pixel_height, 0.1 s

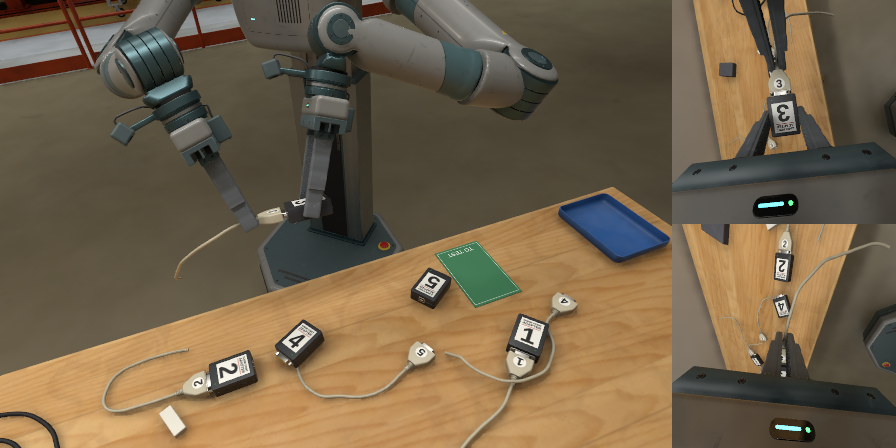R -167 424 507, 38 88 -29, -26 41 87, 8. L -73 422 535, -22 86 -46, -25 41 88, 49. Camera 645, -5 65 75, 100 7 0

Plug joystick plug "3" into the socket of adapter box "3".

R248219222499499500523 L308204223500500500490
